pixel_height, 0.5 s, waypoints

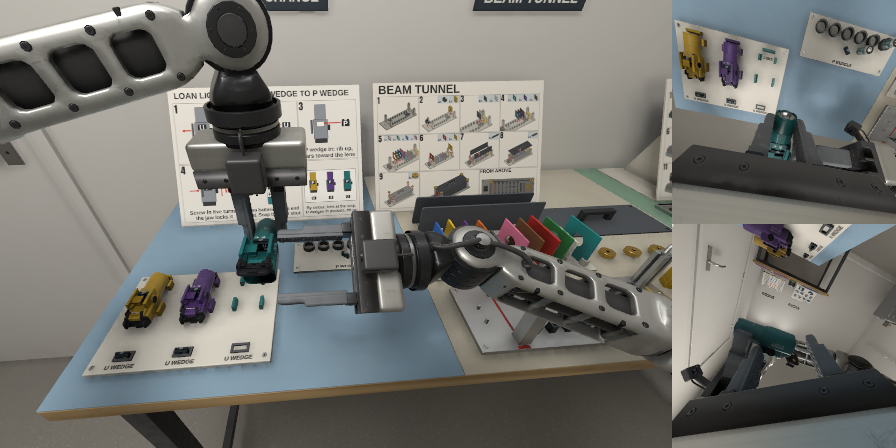R -53 229 230, -100 -2 -9, 6 58 -81, 60. L -87 218 282, 0 100 0, 100 0 8, 28. Base. Camera 397, 0 59 80, 100 0 0

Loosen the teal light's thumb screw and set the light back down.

R331255152534471478460 L268233172500501500490 B500500500
